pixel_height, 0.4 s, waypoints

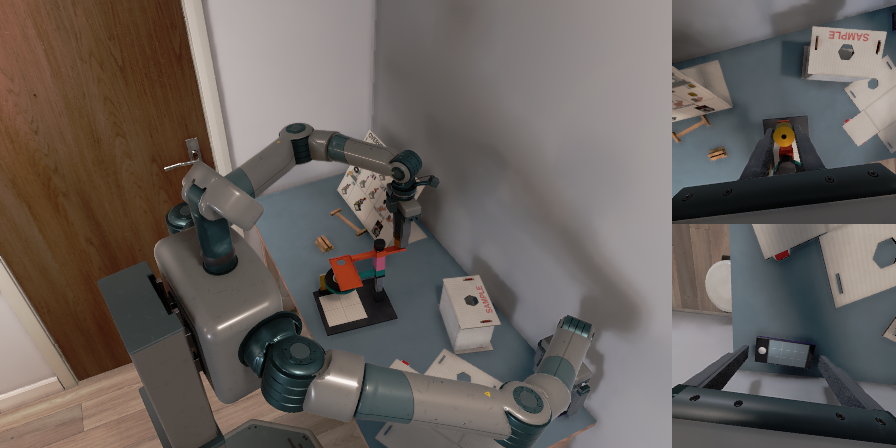R 563 1276 765, 9 99 4, -37 0 93, 128. L 171 1059 1130, 2 100 1, 33 1 -94, 36. Base. Camera 1317, -1 66 75, 100 2 0

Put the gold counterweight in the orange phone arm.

R554387042500500501500 L399241244500500500490 B500500500
